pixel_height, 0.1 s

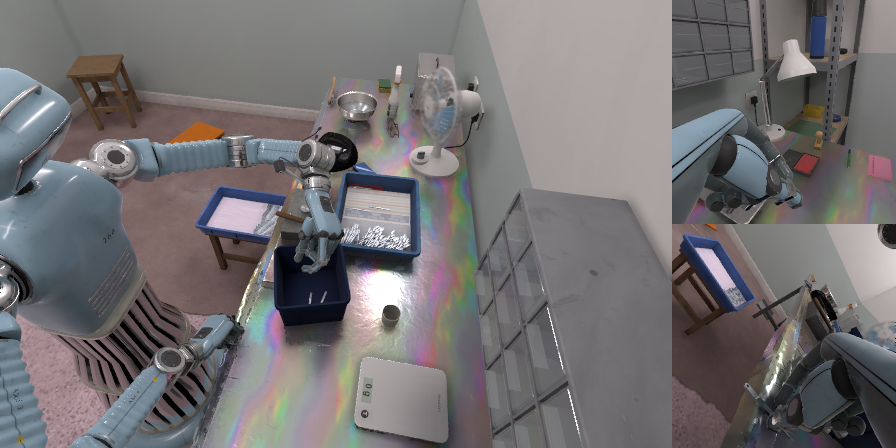R -256 936 428, 33 94 -7, 19 0 98, 0, tips 17 73 126, 17 103 127, 7 70 77, -9 63 67, -21 60 60. L -55 649 481, -51 79 -34, -52 2 85, 0, tips 18 -73 128, 17 -105 128, 6 -69 81, -9 -63 72, -20 -61 62. Camera 953, 2 74 68, 100 -3 0

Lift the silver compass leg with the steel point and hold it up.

R231338019500500500503t500497500i499507500m500500502r500500502l501500501 L303260304t499499500i500502499m500500501r500500499l501500500
